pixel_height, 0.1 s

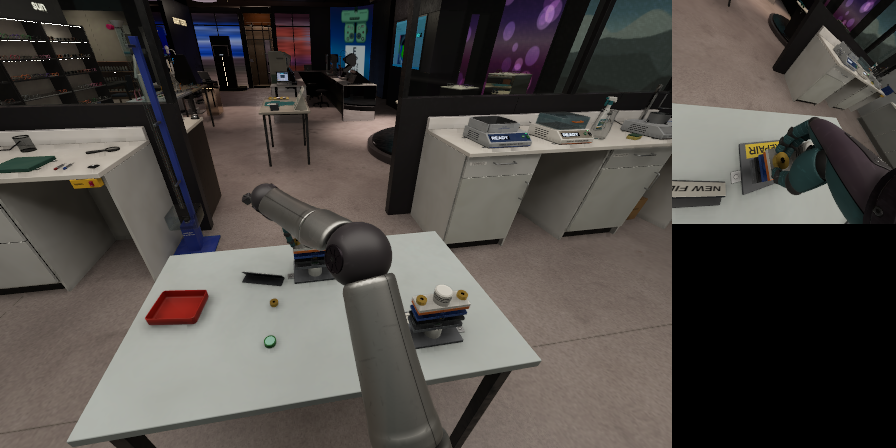R -128 517 698, 0 100 0, 49 0 87, 21, tips 15 29 124, 24 64 126, 6 65 125, -10 40 66, -21 39 60. Base. Camera 673, 0 54 84, 100 0 0

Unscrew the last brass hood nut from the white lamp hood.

R295240155499448500482t502522492i498489496m499490495r500500497l501500497 B500500500
